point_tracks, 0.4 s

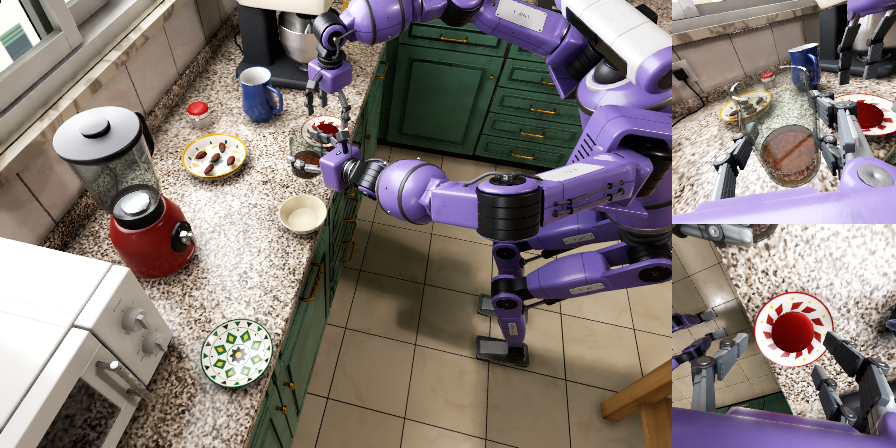R -16 -308 1248, -1 62 78, -70 -56 44, 100. L -81 -186 1140, -70 -37 62, 70 -55 46, 78. Camera 873, 0 -62 -78
0: (329.3, 77.3, 1.154)
1: (344.3, 124.3, 1.222)
2: (315.1, 105.1, 1.275)
10: (336.3, 164.3, 1.066)
11: (317.4, 142.3, 1.162)
12: (289.9, 160.3, 1.117)

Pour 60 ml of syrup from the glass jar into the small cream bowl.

0: (351.5, 54.0, 1.087)
1: (368.8, 106.5, 1.151)
2: (332.6, 84.5, 1.211)
10: (327.6, 181.6, 1.008)
11: (306.1, 159.9, 1.104)
12: (279.3, 174.5, 1.056)
